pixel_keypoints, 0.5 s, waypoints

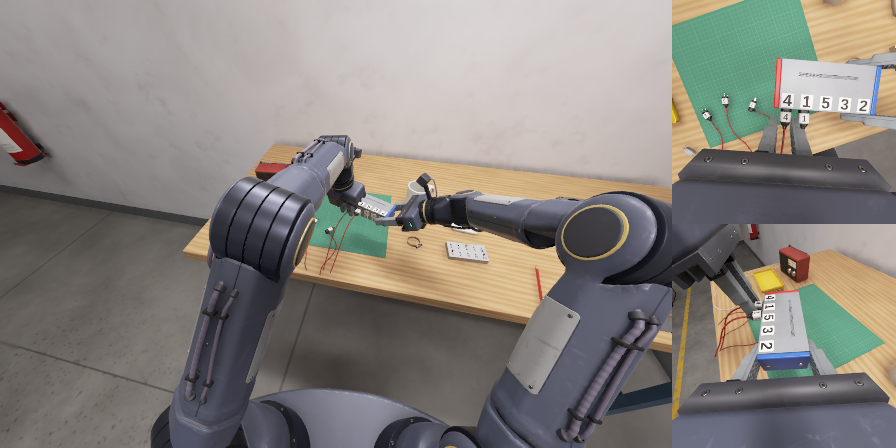R 144 -28 718, -70 4 71, 56 -59 58, 61. L 34 -42 716, 17 51 84, 81 41 -41, 17. Camera 635, 0 -71 -71

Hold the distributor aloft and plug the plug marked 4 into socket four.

R586480500542494505552474497 L503438497517483494503474500
